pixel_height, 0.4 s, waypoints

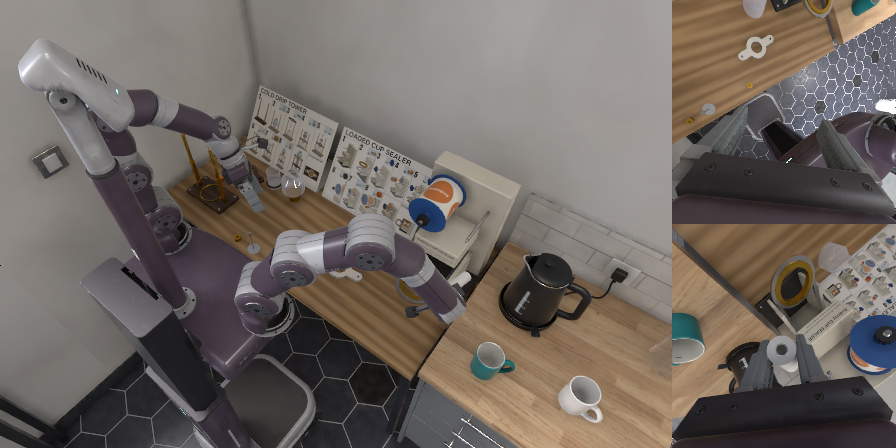R 281 1048 621, 19 78 60, -52 -44 74, 33. L -223 915 847, 38 90 -22, 19 -30 -93, 94. Base. Camera 1352, -1 77 64, 100 1 0

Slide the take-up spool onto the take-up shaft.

R475301325503477466483 L257197437 B500500500
